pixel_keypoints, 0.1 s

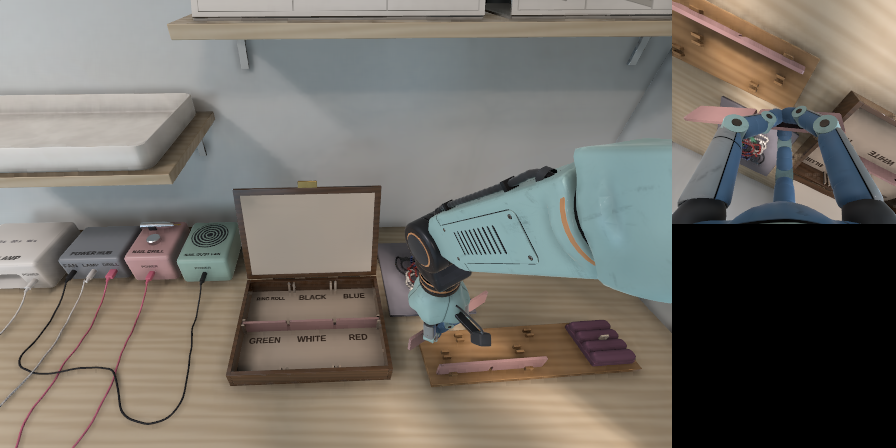R 187 191 594, 19 69 70, -98 11 16, 1, tips 0 -9 145, 6 0 145, -9 6 147. Base. Head -8 40. Camera 1407, 0 -77 -64

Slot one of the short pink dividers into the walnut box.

R587599499593646505577651502t500515491i479491485m524485483 B500500500 E500499
